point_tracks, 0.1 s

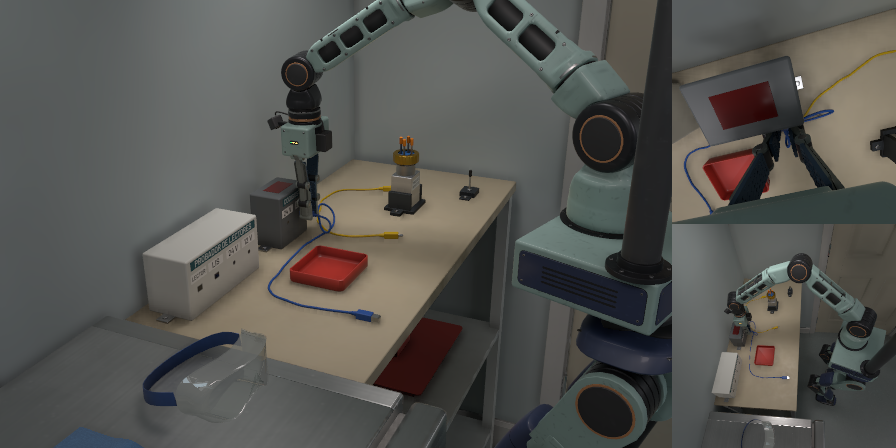R -55 -33 1565, 3 92 40, 42 -37 83, 14. Base. Camera 652, -2 -92 -40
0: (305.3, 150.5, 1.517)
1: (304.1, 209.7, 1.551)
2: (311.6, 203.8, 1.579)
base: (0.000, 0.000, 0.000)

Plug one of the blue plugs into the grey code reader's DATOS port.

0: (305.8, 150.5, 1.517)
1: (303.2, 210.9, 1.545)
2: (313.4, 202.8, 1.584)
